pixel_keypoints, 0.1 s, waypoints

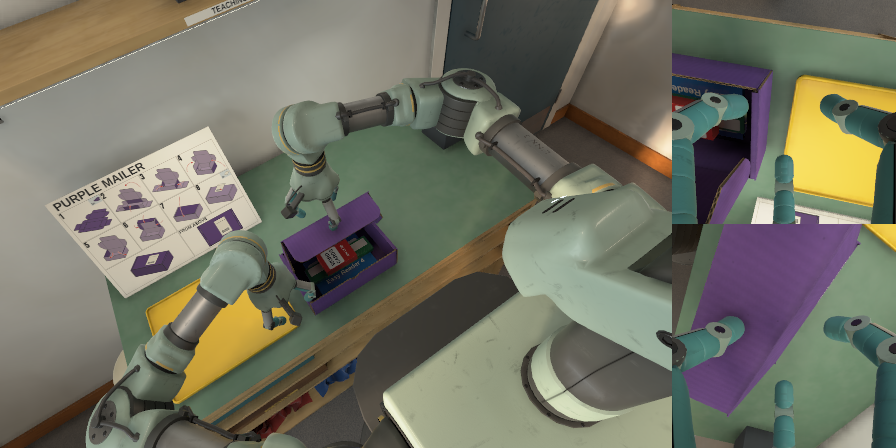R -30 -28 788, 11 53 84, -52 -69 50, 72, tips 0 -44 146, 38 22 147, -37 22 147. L -101 166 783, 22 46 86, -33 86 -38, 66, tips 0 41 146, 35 -20 146, -36 -20 147. Base. Camera 1670, -13 -56 -82

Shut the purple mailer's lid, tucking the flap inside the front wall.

R478435516496505519477466512t500502500i500500500m500500500 L408577526421635520443580519t500500501i500500500m500500500 B500500500
